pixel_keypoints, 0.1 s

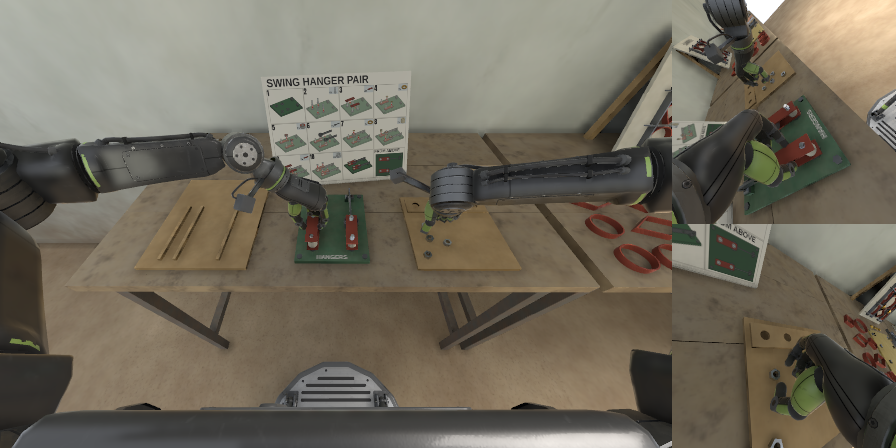R 240 -1 579, 0 65 76, 58 -62 53, 15, tips 17 25 106, 17 68 107, 7 43 75, -10 40 66, -22 39 59. L -55 3 537, 3 62 78, -100 4 1, 14, tips 15 -25 124, 16 -63 125, 7 -45 63, -10 -43 56, -22 -42 51. Base. Head 0 50. Camera 463, 0 -64 -77

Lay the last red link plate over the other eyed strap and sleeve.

R608445500590503504593493496t500501500i500499500m500500500r500500499l500500500 L469445501472501501480500501t502485496i502513496m500500500r500500500l500500500 B500500500
